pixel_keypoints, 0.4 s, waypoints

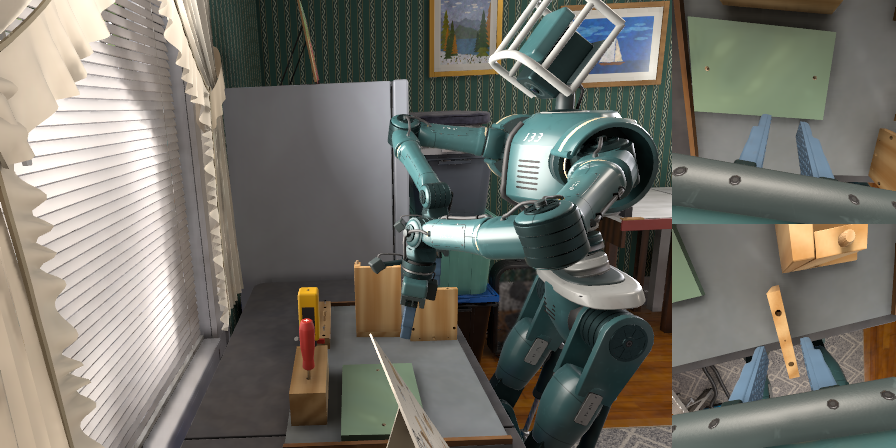R 246 132 1221, 4 96 28, 1 -28 96, 38. L 147 218 1014, -13 96 26, 17 -24 96, 30. Base. Camera 1351, -4 -97 -23

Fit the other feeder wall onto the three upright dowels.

R596548519597621519593606518 L579574500 B500500500
